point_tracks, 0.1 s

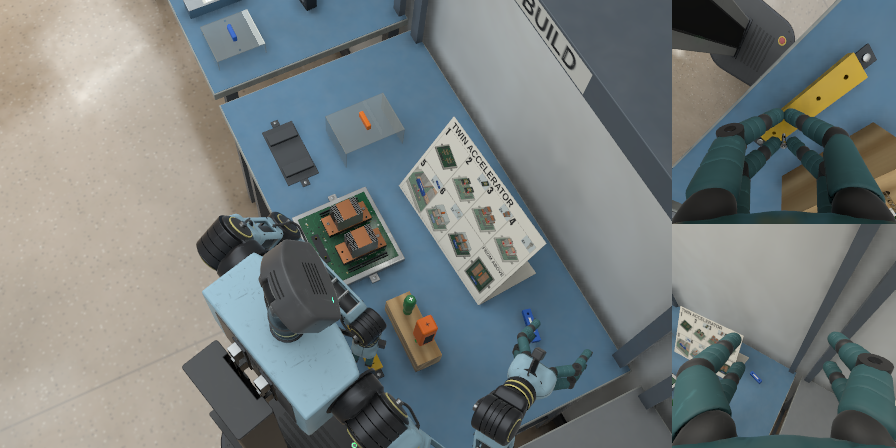R 415 229 1475, 64 -47 61, 77 46 -44, 90, tips 19 -53 131, 19 54 131, -19 54 131, -19 -54 131. L 77 330 2046, 1 41 91, 29 -87 39, 0, tips 19 7 131, 19 -8 131, -19 -11 132, -19 11 132. Base. Camera 2907, -1 -41 -91
0: (524.8, 383.5, 1.402)
1: (530.3, 330.0, 1.500)
2: (582.7, 361.1, 1.451)
3: (0.019, -0.053, 0.131)
4: (0.019, 0.054, 0.131)
5: (-0.019, 0.054, 0.131)
6: (-0.019, -0.054, 0.131)
10: (365.7, 337.1, 1.936)
11: (365.7, 346.2, 2.050)
12: (363.5, 353.4, 2.042)
13: (0.019, 0.007, 0.131)
14: (0.019, -0.008, 0.131)
15: (-0.019, -0.011, 0.132)
16: (-0.019, 0.011, 0.132)
base: (0.000, 0.000, 0.000)

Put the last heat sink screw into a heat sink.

0: (524.5, 383.0, 1.402)
1: (534.7, 332.3, 1.495)
2: (577.6, 357.8, 1.455)
3: (0.019, -0.042, 0.131)
4: (0.019, 0.043, 0.131)
5: (-0.019, 0.043, 0.131)
6: (-0.019, -0.043, 0.131)
10: (358.9, 313.3, 1.945)
11: (358.6, 323.5, 2.059)
12: (357.6, 330.8, 2.051)
13: (0.019, 0.006, 0.130)
14: (0.019, -0.007, 0.131)
15: (-0.019, -0.006, 0.131)
16: (-0.019, 0.006, 0.131)
